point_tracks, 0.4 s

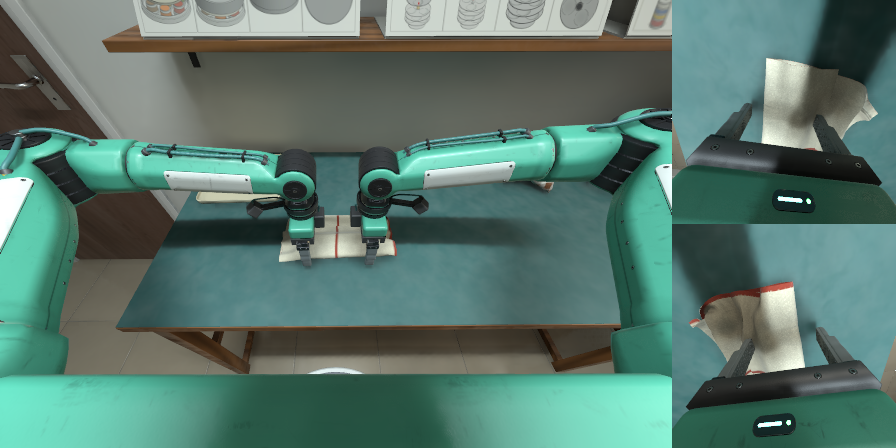R 76 45 579, 0 65 76, 2 76 -65, 92. L -69 48 580, 1 64 76, -3 -76 64, 92. Base. Head 0 50. Camera 1287, 0 -64 -77
0: (371.8, 207.0, 0.488)
1: (363.9, 223.9, 0.615)
2: (368.6, 261.3, 0.543)
10: (301.1, 208.7, 0.489)
11: (307.8, 225.1, 0.616)
12: (305.7, 262.5, 0.545)
base: (0.000, 0.000, 0.000)
head: (-0.002, 0.874)

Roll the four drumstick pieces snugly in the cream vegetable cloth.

0: (371.4, 210.5, 0.494)
1: (363.6, 226.6, 0.621)
2: (368.2, 263.9, 0.549)
10: (301.4, 211.9, 0.494)
11: (308.1, 227.3, 0.622)
12: (305.9, 264.8, 0.550)
head: (-0.002, 0.871)
